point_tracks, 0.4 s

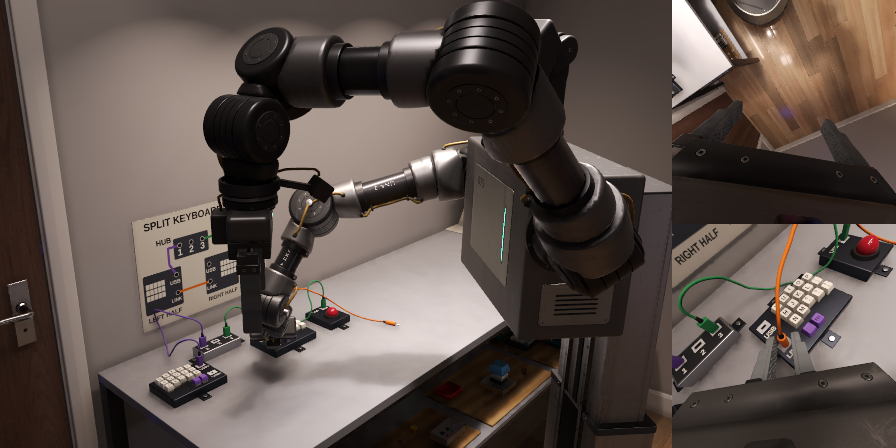R -162 291 1624, -10 38 92, 99 -3 12, 21. L -98 92 769, 0 95 30, 8 30 -95, 110. Base. Camera 816, 0 -95 -30
0: (271.9, 325.6, 1.514)
1: (263.7, 337.0, 1.622)
2: (279.6, 336.1, 1.626)
10: (249.4, 203.7, 0.732)
11: (251.2, 323.2, 0.707)
12: (256.2, 278.2, 0.831)
base: (0.000, 0.000, 0.000)

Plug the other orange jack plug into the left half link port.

0: (272.5, 322.8, 1.501)
1: (264.1, 334.9, 1.608)
2: (280.1, 334.0, 1.613)
10: (249.0, 204.0, 0.733)
11: (250.8, 323.5, 0.707)
12: (255.8, 278.5, 0.831)
